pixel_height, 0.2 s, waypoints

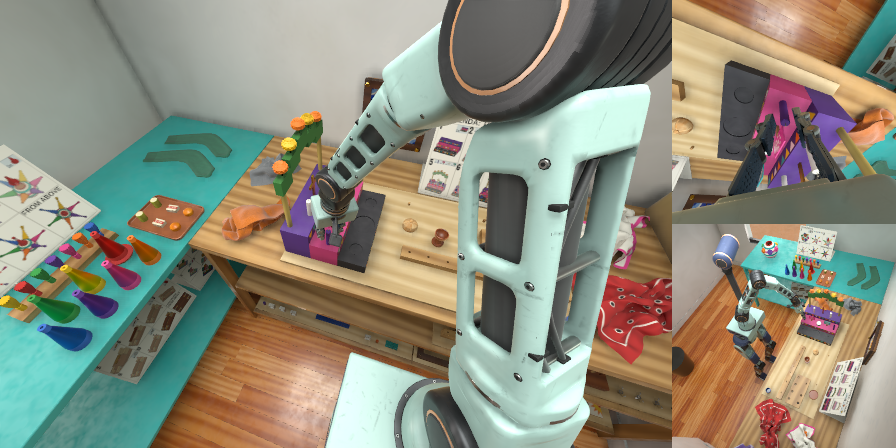R -19 593 433, -9 96 27, -95 0 -31, 32. Base. Camera 751, 0 79 61, 100 0 0

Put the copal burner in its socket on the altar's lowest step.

R334226189499501499500 B500500500
